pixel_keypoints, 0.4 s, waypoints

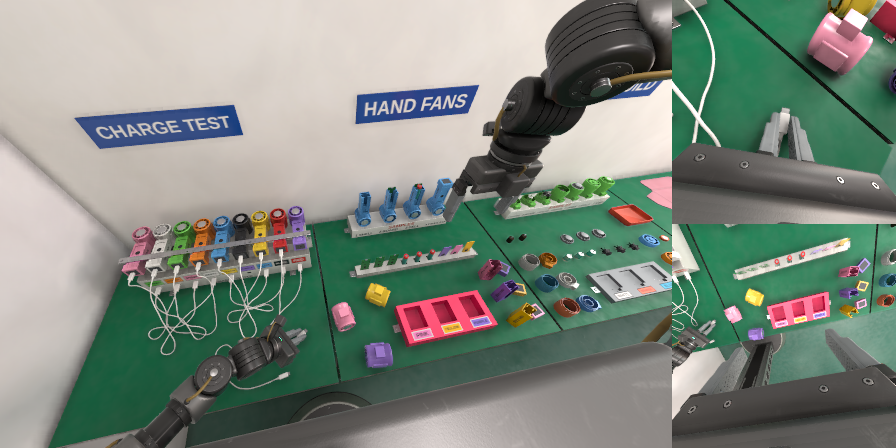R 286 -28 498, 0 65 76, 98 -14 12, 110. L -116 355 777, 49 12 87, 70 54 -47, 13. Base. Camera 838, 0 -65 -76

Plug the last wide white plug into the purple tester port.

R669404499 L431684445461669457457661449 B500500500
